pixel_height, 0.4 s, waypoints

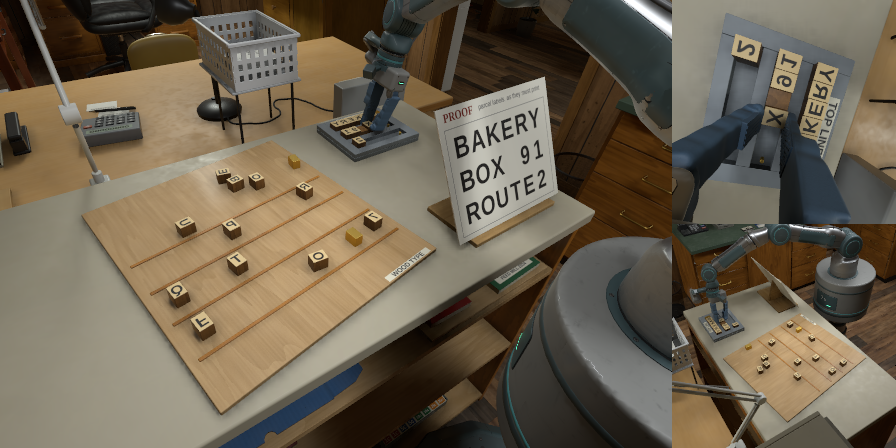R 97 476 945, -24 97 -7, -54 -7 84, 26. Base. Camera 514, 2 66 75, 100 -3 0

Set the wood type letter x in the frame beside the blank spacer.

R367120038500500500515 B500500500
